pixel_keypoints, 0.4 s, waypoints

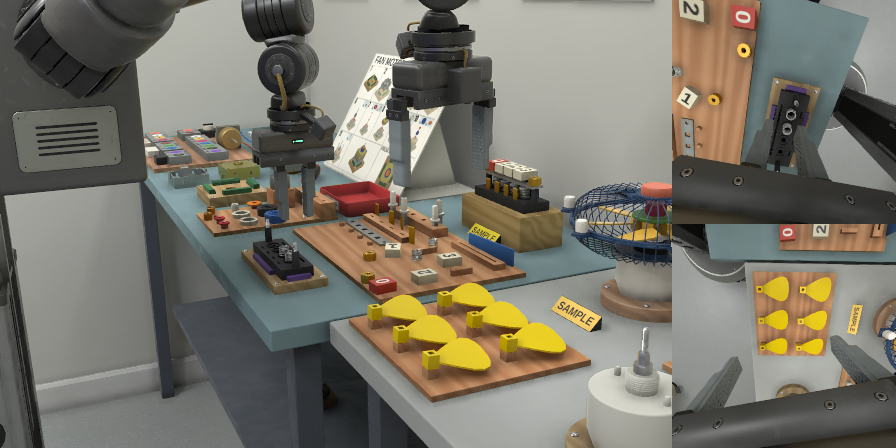R 122 -66 919, 3 96 29, 81 -19 55, 110. L -59 -22 1193, 3 96 28, -93 13 -34, 27. Base. Camera 1274, -3 -96 -28

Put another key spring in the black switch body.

R605254500 L561358537549476537574471535 B500500500
